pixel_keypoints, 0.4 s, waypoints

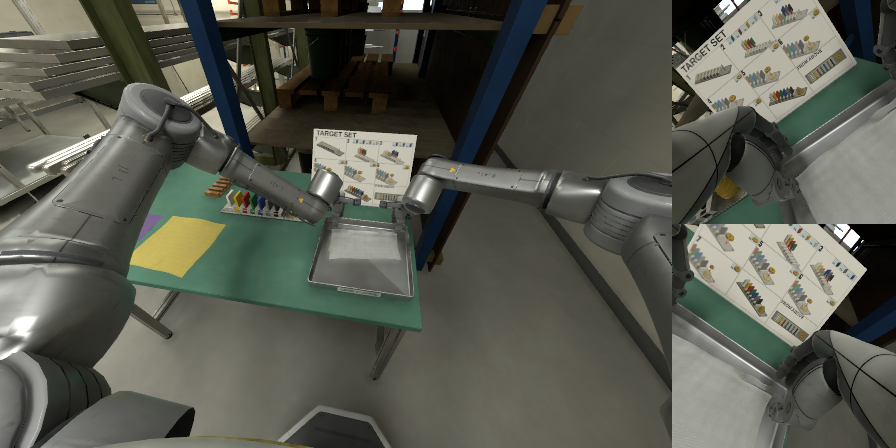R 210 2 770, 0 72 70, 17 -69 71, 32, tips 15 27 134, 26 75 136, 7 75 135, -11 44 71. L 6 -22 795, 0 72 70, -16 69 -71, 32, tips 15 -27 134, 26 -75 136, 7 -75 135, -11 -43 71. Base. Head 10 44. Camera 634, 0 -72 -70

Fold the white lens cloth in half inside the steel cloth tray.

R567456497560508494559490503t500499500i500500500m500500500r500500500 L501448500499495504502483495t500501500i500499500m500499500r500500500 B500500500 E500501
